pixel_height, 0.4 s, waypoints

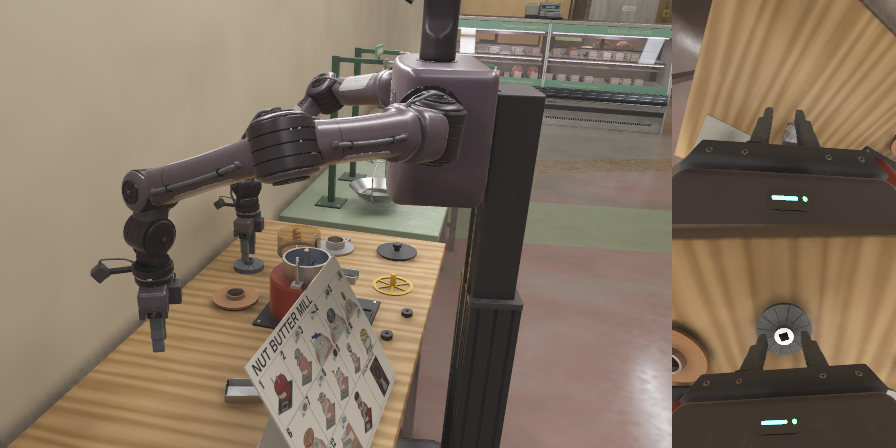R -230 734 1589, 0 100 0, 19 0 98, 46. L -300 606 932, 0 100 0, -19 0 98, 30. Base. Camera 780, 1 37 93, 100 -3 0

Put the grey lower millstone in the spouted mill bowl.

R248258029500500500500 L158338174 B500500500
